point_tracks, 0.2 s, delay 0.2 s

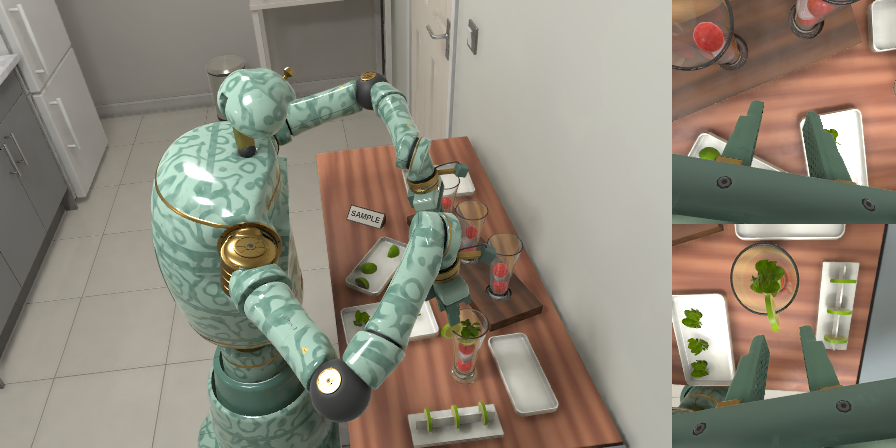R 212 165 1101, 24 70 67, 34 58 -74, 29. L 244 8 1355, 38 76 53, -24 63 -74, 37. Base. Camera 1083, -8 -77 -64
0: (440.0, 269.5, 1.020)
1: (441.6, 301.9, 1.119)
2: (454.2, 320.2, 1.083)
10: (424.8, 185.3, 1.292)
11: (439.1, 234.4, 1.334)
12: (441.8, 218.7, 1.376)
base: (0.000, 0.000, 0.000)

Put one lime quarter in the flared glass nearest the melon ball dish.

0: (439.9, 269.2, 1.021)
1: (441.5, 301.8, 1.119)
2: (454.2, 320.0, 1.083)
10: (392.1, 194.9, 1.342)
11: (399.9, 242.0, 1.393)
12: (400.0, 226.6, 1.437)
